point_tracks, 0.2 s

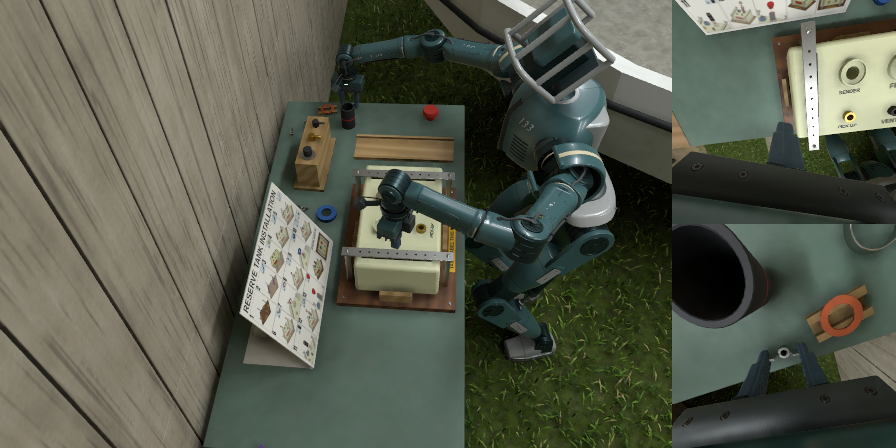R 49 -431 2365, 8 62 78, -96 -16 23, 39. L 147 47 1624, 8 62 78, 47 -71 52, 0. Base. Camera 1593, -8 -62 -78
0: (346.4, 75.9, 2.271)
1: (356.7, 103.6, 2.358)
2: (340.9, 101.7, 2.371)
10: (394.3, 210.8, 1.531)
11: (396.5, 239.0, 1.629)
12: (393.1, 244.9, 1.619)
base: (0.000, 0.000, 0.000)

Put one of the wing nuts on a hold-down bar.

0: (348.5, 73.7, 2.254)
1: (357.4, 101.4, 2.342)
2: (344.1, 99.9, 2.353)
10: (394.3, 211.0, 1.531)
11: (396.5, 239.1, 1.629)
12: (393.1, 245.1, 1.619)
